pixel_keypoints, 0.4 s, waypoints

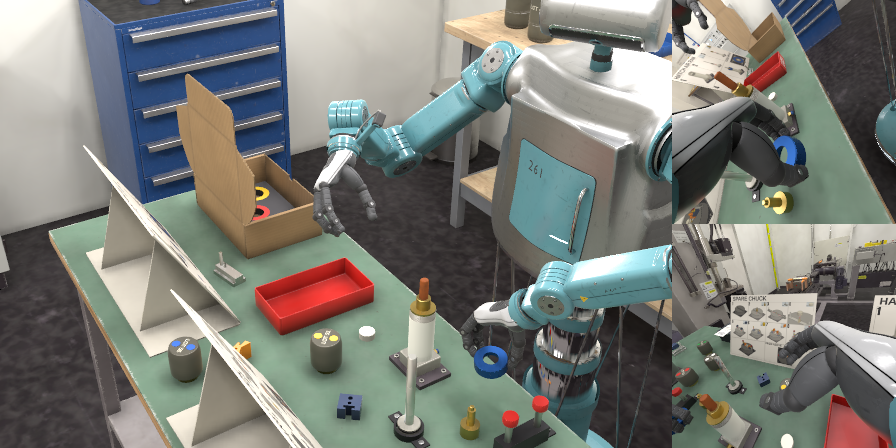R 33 -7 1489, 45 88 -18, -81 32 -49, 60, tips 15 9 124, 21 84 126, 4 84 125. L 273 226 1423, 3 85 52, 74 33 -58, 49, tips 18 -13 124, 21 -76 125, 3 -79 126. Base. Camera 1049, -1 -85 -53

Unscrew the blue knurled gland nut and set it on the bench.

R488408500535483501498505499t501501500i500500500m500500500 L660643518664737517645709517t500496500i500500500m500503500 B500500500
